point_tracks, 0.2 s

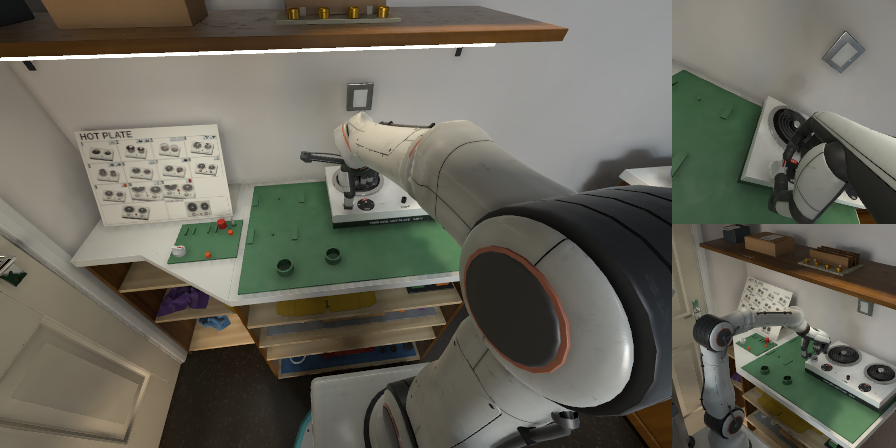R 41 -74 772, -1 70 71, 15 -70 70, 14, tips 24 41 155, 25 90 157, 9 64 89, -15 60 79, -31 59 72. Base. Head -7 46. Camera 631, 0 -70 -72
0: (351.0, 163.3, 0.687)
1: (348.2, 201.8, 0.760)
2: (349.5, 194.6, 0.784)
3: (0.024, 0.041, 0.155)
4: (0.025, 0.090, 0.157)
5: (0.009, 0.064, 0.089)
6: (-0.015, 0.060, 0.079)
7: (-0.031, 0.059, 0.072)
base: (0.000, 0.000, 0.000)
head: (-0.120, 0.800)

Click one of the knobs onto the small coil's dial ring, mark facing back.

0: (370.7, 158.3, 0.688)
1: (366.7, 195.6, 0.767)
2: (366.8, 191.3, 0.781)
3: (0.025, 0.053, 0.150)
4: (0.027, 0.079, 0.152)
5: (0.009, 0.063, 0.089)
6: (-0.014, 0.060, 0.079)
7: (-0.030, 0.059, 0.072)
